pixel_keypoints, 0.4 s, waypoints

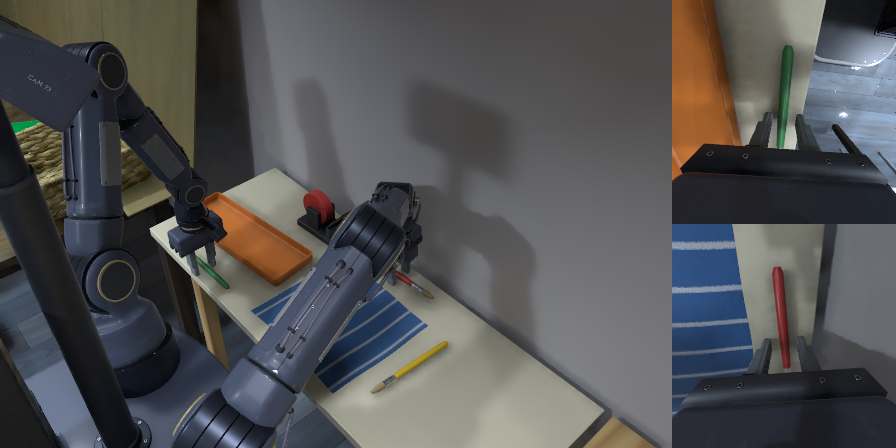R 136 108 1398, 11 69 71, 70 -56 44, 36. L -297 92 1433, 2 76 65, -74 45 -50, 33. Base. Camera 1011, -2 -76 -65

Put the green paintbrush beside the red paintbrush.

R559517501554583502568563500 L360500501359568502376553500 B500500500
